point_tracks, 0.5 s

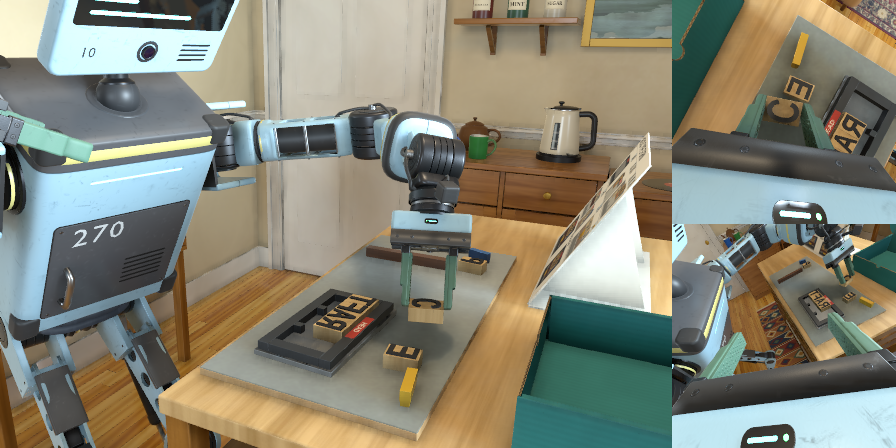R -307 -93 623, 59 19 78, 73 29 -62, 110. L 126 105 800, -10 97 -24, -98 -6 17, 47. Base. Camera 426, 1 -96 -29
0: (-74.8, 97.1, 0.529)
1: (28.2, 126.6, 0.664)
2: (79.4, 150.1, 0.583)
10: (430.8, 215.5, 0.829)
11: (401.7, 296.4, 0.806)
12: (450.0, 300.3, 0.794)
base: (0.000, 0.000, 0.000)

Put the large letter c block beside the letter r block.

10: (382.6, 214.2, 0.821)
11: (386.3, 300.0, 0.786)
12: (420.4, 292.7, 0.809)
